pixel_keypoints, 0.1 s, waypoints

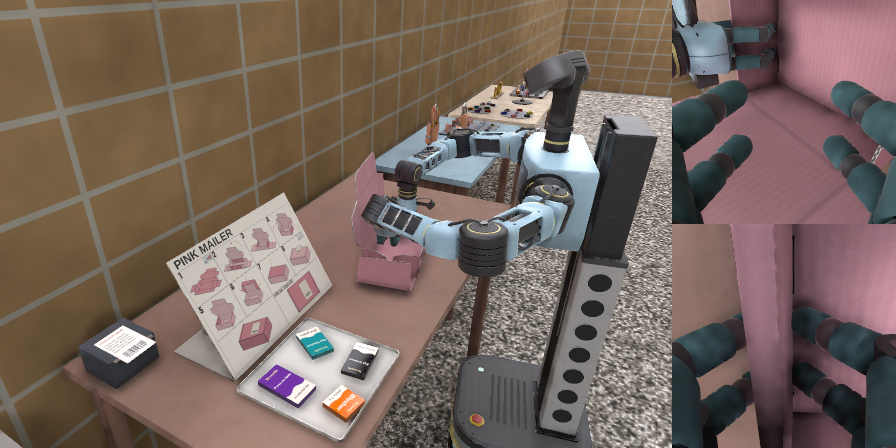R 236 24 1613, 3 86 52, -33 50 -80, 7, tips 19 -13 129, 19 11 128, -19 11 127, -19 -11 127. L 163 8 1364, 27 18 95, -18 97 -13, 46, tips 19 34 131, 19 -28 131, -19 -28 131, -19 33 131. Base. Camera 789, -2 -89 -46

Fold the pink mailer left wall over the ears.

R570464501569509499568512504t500502500i500497499m500496499r500504499 L537514423544542428548512429t500495500i500500500m500500500r500496500 B500500500
